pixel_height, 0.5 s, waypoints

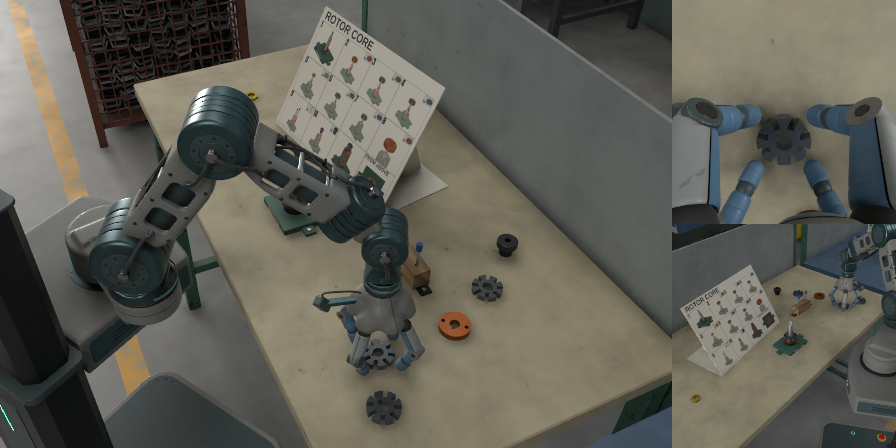R 71 1005 786, 0 100 0, 59 0 81, 71, tips 0 -45 157, 45 0 157, 0 45 157, -45 0 157. Base. Camera 1024, 0 67 74, 100 0 0

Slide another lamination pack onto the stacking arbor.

R377350017500500500494t500505500i495500500m500495500r505500500
